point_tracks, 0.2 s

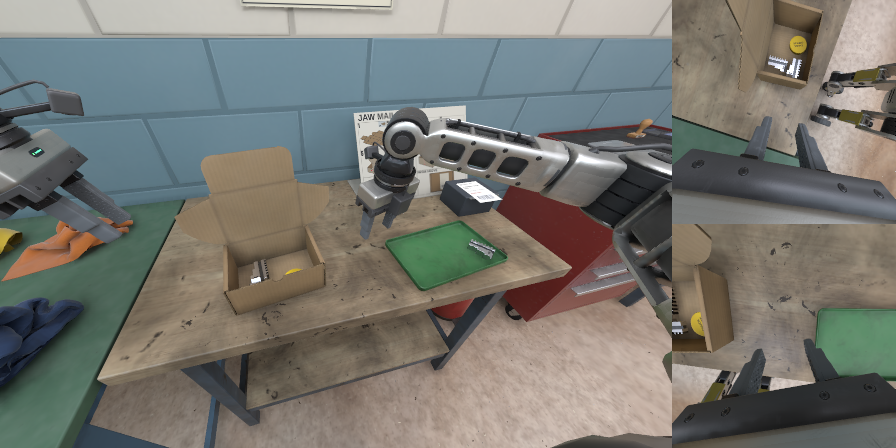R 89 7 488, -8 69 72, 83 -35 43, 54. L -324 0 325, 32 65 69, 36 59 -72, 34. Base. Head -13 39. Camera 446, 0 -77 -63
0: (389.9, 180.9, 0.402)
1: (362.3, 232.5, 0.472)
2: (388.0, 220.2, 0.504)
10: (-0.9, 150.8, 0.241)
11: (104.6, 234.6, 0.305)
12: (117.9, 212.4, 0.344)
base: (0.000, 0.000, 0.000)
head: (-0.235, 0.688)

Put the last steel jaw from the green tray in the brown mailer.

0: (419.2, 178.8, 0.408)
1: (387.9, 230.7, 0.477)
2: (410.6, 217.9, 0.511)
10: (-0.9, 150.7, 0.241)
11: (104.6, 234.5, 0.305)
12: (117.8, 212.4, 0.344)
head: (-0.233, 0.687)
